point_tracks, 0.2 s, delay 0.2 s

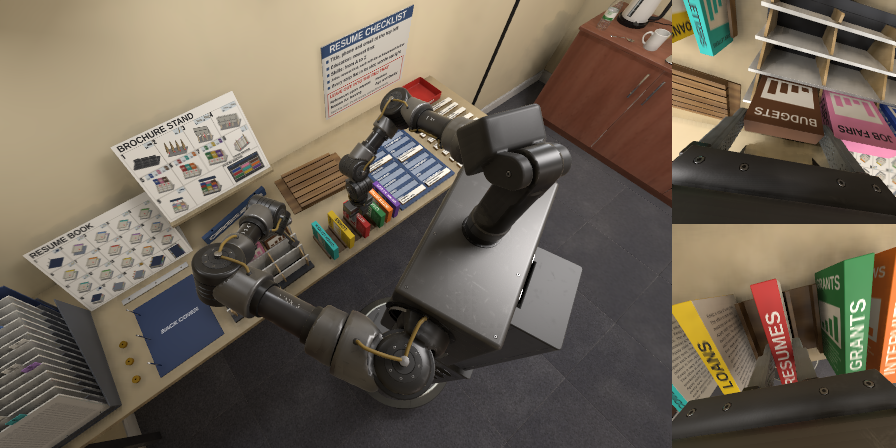R 87 -31 1272, 3 49 87, 80 -54 27, 24. L -222 20 1091, -23 15 96, -79 55 -27, 98. Base. Camera 1184, -3 -49 -87
0: (357.2, 199.1, 1.167)
1: (352.1, 218.3, 1.266)
2: (360.5, 212.6, 1.278)
10: (273.0, 223.9, 0.975)
11: (257.3, 238.3, 1.075)
12: (285.7, 219.7, 1.107)
base: (0.000, 0.000, 0.000)

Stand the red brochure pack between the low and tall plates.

0: (357.5, 191.7, 1.123)
1: (354.6, 210.5, 1.226)
2: (358.5, 207.8, 1.231)
10: (269.8, 215.4, 0.931)
11: (252.1, 232.1, 1.029)
12: (285.0, 211.2, 1.064)
